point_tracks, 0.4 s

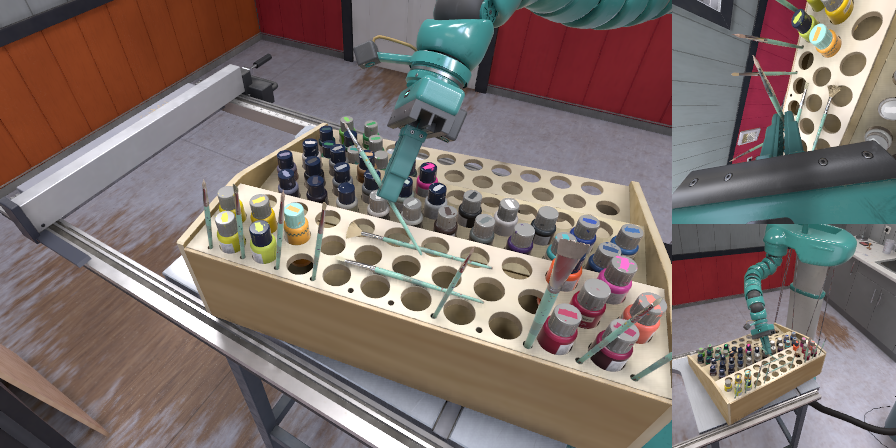R 62 -39 532, -38 92 8, -9 -12 99, 4. Camera 609, -6 -71 -70
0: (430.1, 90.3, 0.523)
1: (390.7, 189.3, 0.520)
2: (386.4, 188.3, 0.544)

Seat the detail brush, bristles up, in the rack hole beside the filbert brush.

0: (414.9, 107.7, 0.501)
1: (371.2, 209.7, 0.496)
2: (359.1, 204.3, 0.510)
